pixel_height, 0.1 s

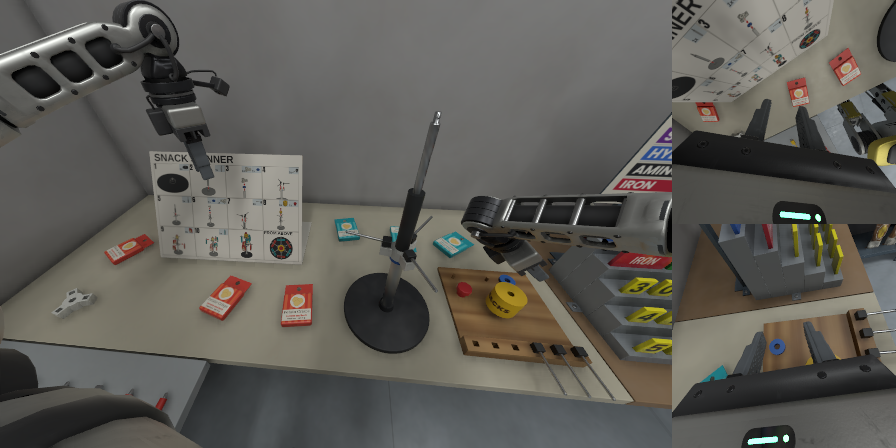R 428 385 320, 77 64 0, 0 0 -100, 53. L -266 204 415, 0 100 0, 64 0 -76, 36. Base. Head 20 40. Camera 506, 0 64 76, 100 0 0

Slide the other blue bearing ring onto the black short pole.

R521266088503517523500 L202168302 B500500500
